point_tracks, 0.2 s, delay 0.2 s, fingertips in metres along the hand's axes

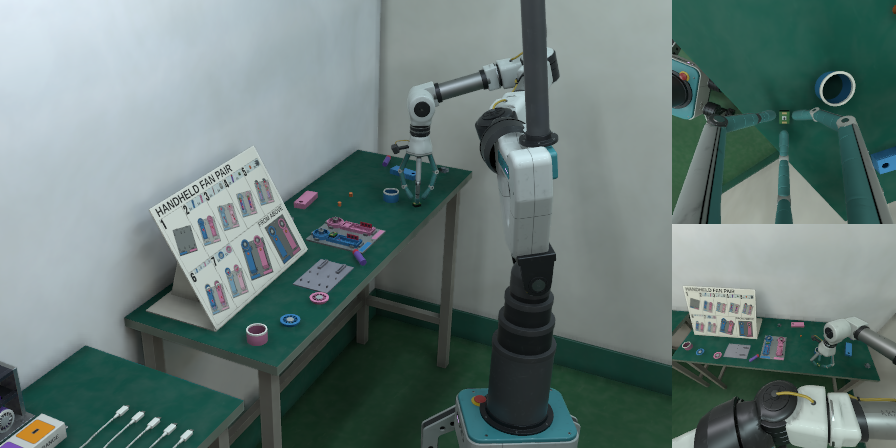R 247 -82 2580, 1 90 44, 10 -44 89, 30, tips 0 -21 200, 18 11 199, -18 11 199. Base. Camera 1097, 0 -90 -44
0: (417.8, 159.3, 2.527)
1: (416.3, 199.5, 2.558)
2: (416.4, 192.8, 2.602)
3 thumb: (0.000, -0.021, 0.200)
4 index: (0.018, 0.011, 0.199)
5 middle: (-0.018, 0.011, 0.199)
base: (0.000, 0.000, 0.000)

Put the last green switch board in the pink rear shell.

0: (417.4, 164.4, 2.535)
1: (415.9, 204.3, 2.565)
2: (416.0, 197.6, 2.610)
